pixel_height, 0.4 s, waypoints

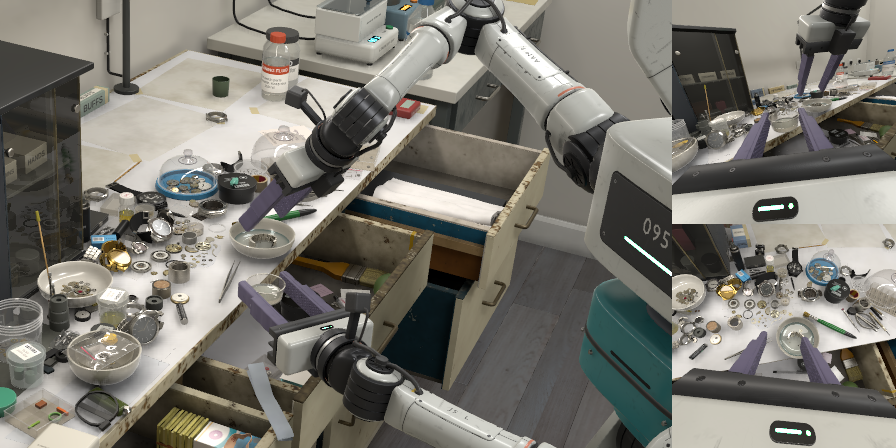R -42 764 1493, -47 80 37, 64 2 76, 62. L -29 783 1312, -54 0 84, 84 0 54, 53. Camera 850, 4 46 89, 100 -8 0

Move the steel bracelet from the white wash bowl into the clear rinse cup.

R263206078499528496500 L265286067500500500496
